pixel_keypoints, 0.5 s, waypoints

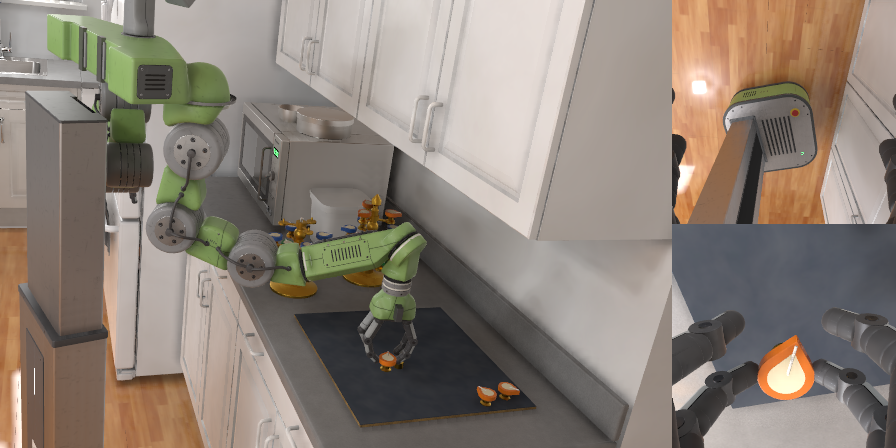R 106 277 1611, -12 93 35, 98 6 19, 46, tips 18 -31 147, 18 31 147, -18 25 147, -18 -23 145. L -662 -77 2176, -13 93 35, 91 -2 41, 126, tips 18 74 147, 18 -74 147, -18 -74 147, -18 74 147. Base. Camera 893, 13 -93 -35

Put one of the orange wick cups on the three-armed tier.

R534563556521643541531626567t500500500i500500500m500483495r500516495 L273400500298459500246459500 B500500500
